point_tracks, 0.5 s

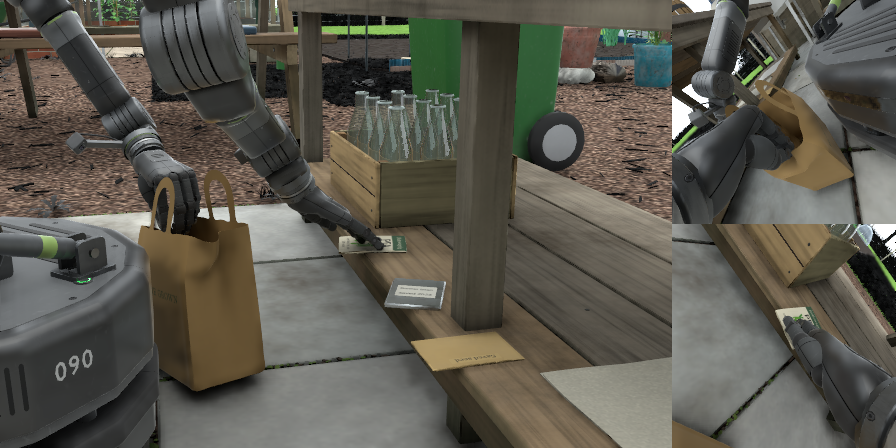R -29 63 1197, -4 97 24, 80 -11 59, 33, tips 56 104 74, 26 145 96, 4 159 95, -18 146 96, -40 123 85. L -263 10 1189, 21 98 0, -57 12 81, 0, tips 13 -40 124, 21 -46 124, 4 -47 125, -12 -47 122, -27 -49 109. Camera 550, -1 -96 -28
0: (319.9, 188.4, 1.168)
1: (303.2, 265.0, 1.181)
2: (330.3, 260.1, 1.213)
3: (0.056, 0.104, 0.074)
4: (0.026, 0.145, 0.096)
5: (0.004, 0.159, 0.095)
6: (-0.018, 0.146, 0.096)
7: (-0.040, 0.123, 0.085)
10: (151.9, 155.1, 1.188)
11: (165.6, 230.2, 1.197)
12: (170.5, 228.8, 1.180)
13: (0.013, -0.040, 0.124)
14: (0.021, -0.046, 0.124)
15: (0.004, -0.047, 0.125)
16: (-0.012, -0.047, 0.122)
17: (-0.027, -0.049, 0.109)

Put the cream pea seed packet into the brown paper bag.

0: (320.1, 166.4, 1.158)
1: (302.5, 243.6, 1.170)
2: (328.6, 240.2, 1.201)
4: (0.027, 0.143, 0.097)
5: (0.004, 0.156, 0.100)
6: (-0.018, 0.145, 0.097)
10: (151.9, 154.9, 1.188)
11: (165.6, 230.1, 1.197)
12: (170.5, 228.6, 1.181)
13: (0.017, -0.055, 0.119)
14: (0.020, -0.040, 0.121)
15: (0.005, -0.044, 0.123)
